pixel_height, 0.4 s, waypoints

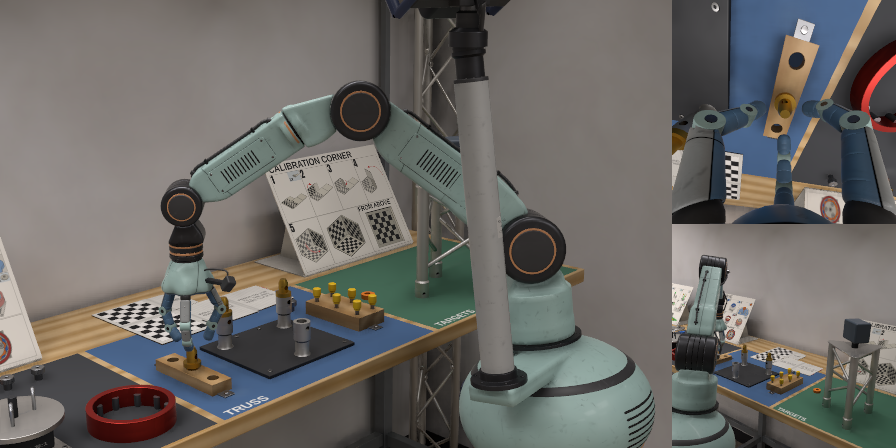R -268 614 1568, 1 100 0, -86 1 -51, 48, tips 0 -32 146, 28 16 146, -27 16 147. Base. Camera 698, 0 25 97, 100 1 0

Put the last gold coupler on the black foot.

R191352053500500500501t500500500i500500500m499501500
